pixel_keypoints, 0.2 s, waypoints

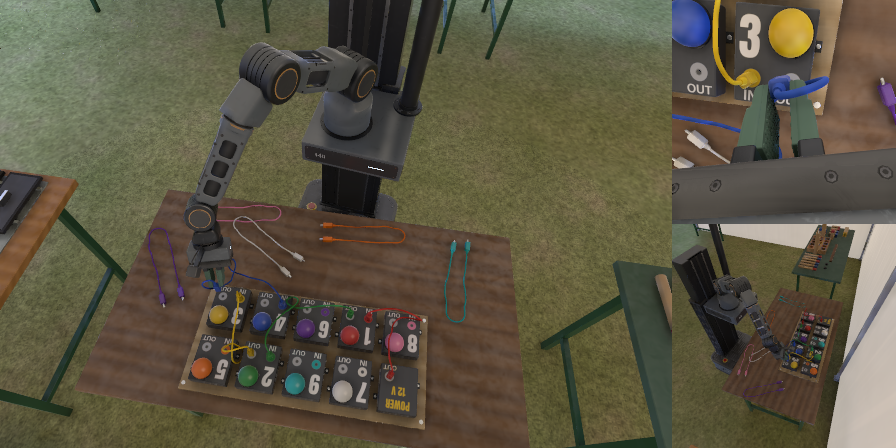R -298 137 1000, 4 87 48, -99 9 -8, 13. Base. Camera 1058, 3 -53 -84

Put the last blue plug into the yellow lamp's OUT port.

R374524531386582529379584530 B500500500
